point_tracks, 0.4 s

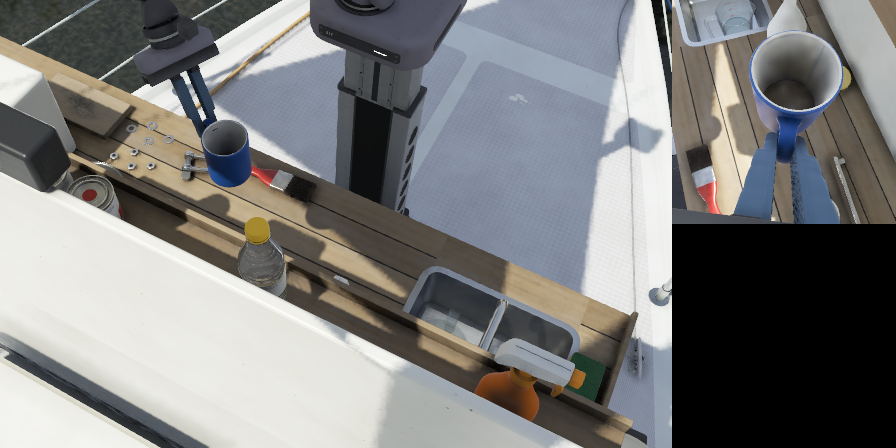R -224 -166 1295, 29 80 52, -81 50 -32, 14. Camera 2225, 2 -53 -85
0: (180.6, 66.2, 1.232)
1: (215.9, 124.2, 1.300)
2: (199.3, 132.9, 1.289)

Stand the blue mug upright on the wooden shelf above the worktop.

0: (183.9, 53.4, 1.146)
1: (210.0, 122.9, 1.205)
2: (197.9, 126.3, 1.201)
